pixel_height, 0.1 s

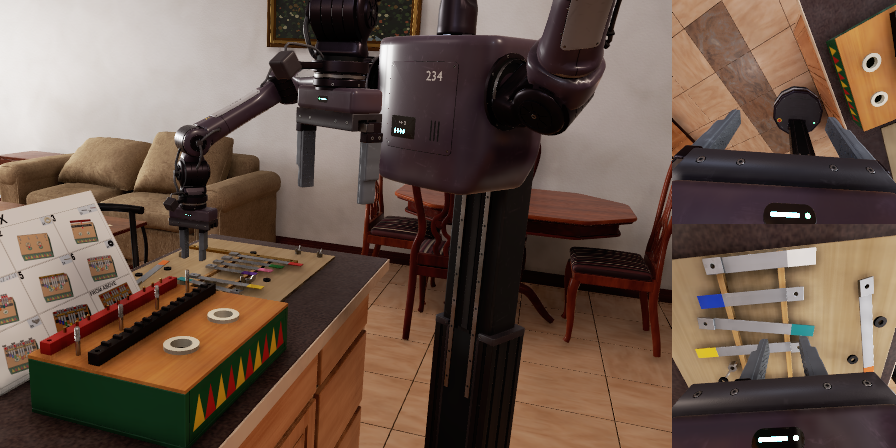R -333 456 1478, 1 100 0, -95 1 32, 38. L 5 136 765, 0 100 0, -63 0 78, 110. Base. Camera 548, 1 24 97, 100 -5 0

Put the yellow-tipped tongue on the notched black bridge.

R193255077500500500500 L333184411 B500500500
